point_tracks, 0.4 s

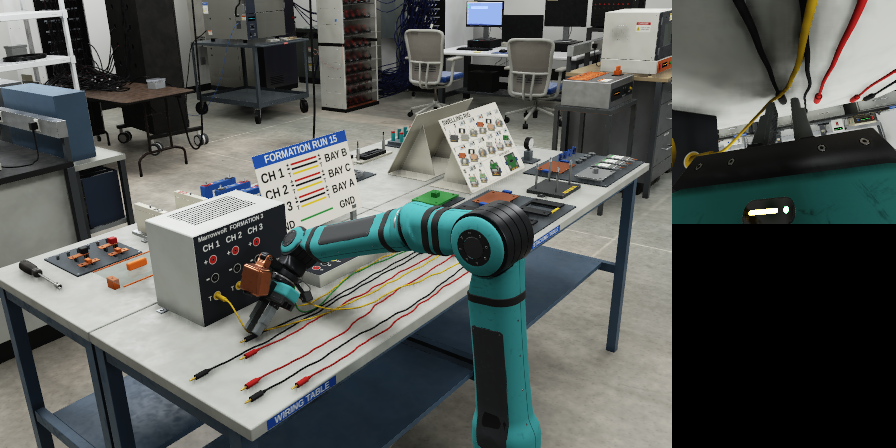R -192 244 1565, -49 83 -26, 71 21 -67, 20. Camera 795, -5 -94 -35
0: (279.5, 283.1, 1.596)
1: (247.9, 324.1, 1.579)
2: (258.7, 329.6, 1.552)

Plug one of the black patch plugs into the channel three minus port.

0: (279.0, 287.9, 1.597)
1: (250.1, 330.4, 1.573)
2: (255.6, 333.2, 1.560)
